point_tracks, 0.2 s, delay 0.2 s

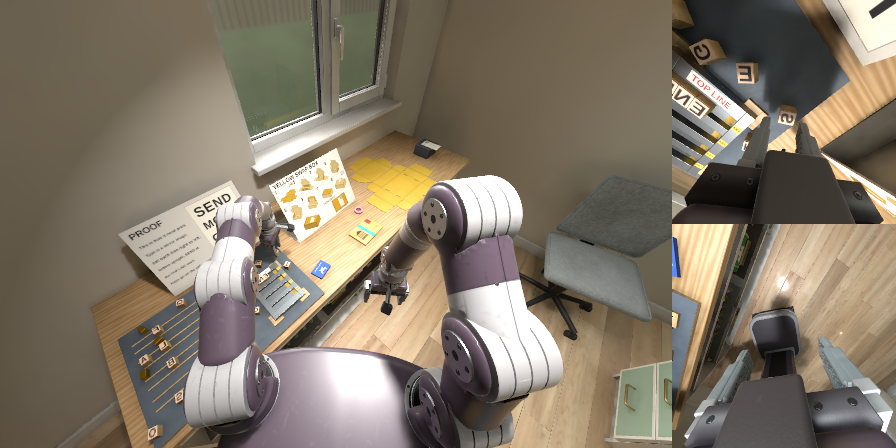R 147 233 705, 0 67 74, 100 6 -5, 94. L -262 106 964, 0 68 74, 15 -73 67, 38. Base. Camera 859, 0 -67 -74
0: (388.4, 278.7, 0.616)
1: (363.5, 295.8, 0.708)
2: (400.0, 298.5, 0.702)
10: (268.0, 229.4, 0.876)
11: (276.2, 242.4, 0.984)
12: (271.8, 253.2, 0.945)
base: (0.000, 0.000, 0.000)

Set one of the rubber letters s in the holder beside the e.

0: (388.5, 278.8, 0.615)
1: (363.5, 295.9, 0.708)
2: (400.1, 298.6, 0.702)
10: (268.4, 229.6, 0.881)
11: (276.8, 242.4, 0.989)
12: (272.0, 253.1, 0.951)
